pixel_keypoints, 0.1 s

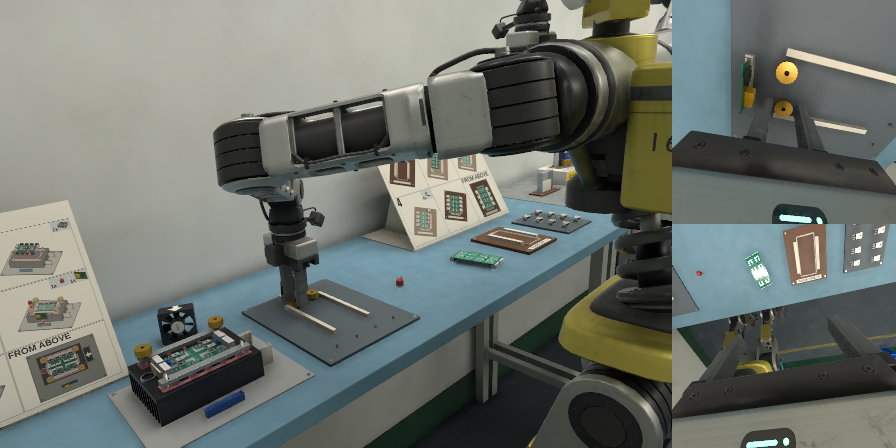R 396 -265 1023, 7 96 28, 75 -24 62, 110. L -77 139 953, 8 96 28, 64 17 -75, 31. Base. Camera 428, -7 -96 -28

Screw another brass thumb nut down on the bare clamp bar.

R693213500 L452521501467615501451603501 B500500500
